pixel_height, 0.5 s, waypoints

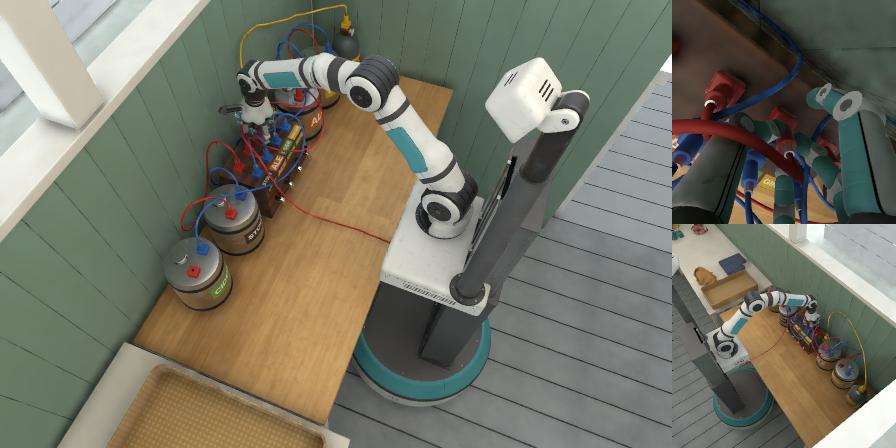R -259 1176 1067, -10 99 12, 62 -3 78, 11, tips 0 -12 145, 45 -14 151, 8 12 147, -8 12 146, -46 -15 151. Base. Camera 1395, 0 86 51, 100 0 0

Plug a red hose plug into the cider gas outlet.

R258134190500500500515t500534470i500500500m479471473r520472474l500500500 B500500500
